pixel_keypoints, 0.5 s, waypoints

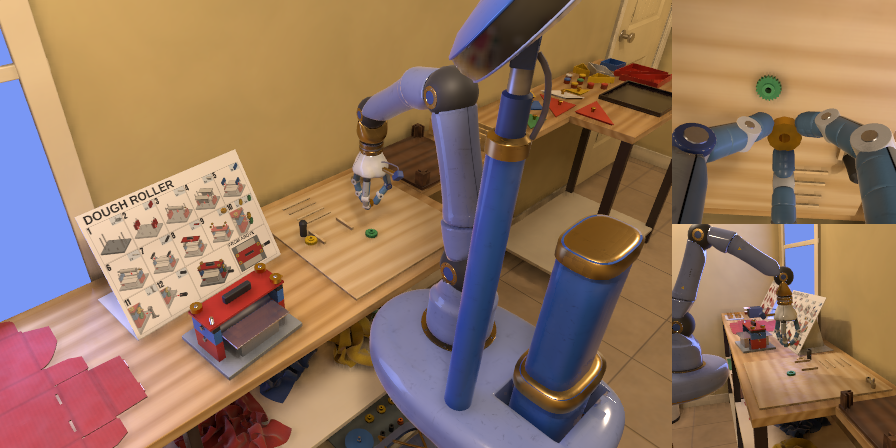R 87 -61 1422, 0 81 59, -97 15 -20, 20, tips 0 -18 146, 16 9 146, -16 9 146. Base. Camera 909, -1 -82 -58

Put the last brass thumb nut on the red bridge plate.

R497428421500487428495496420t500507497i491494496m508496496 B500500500
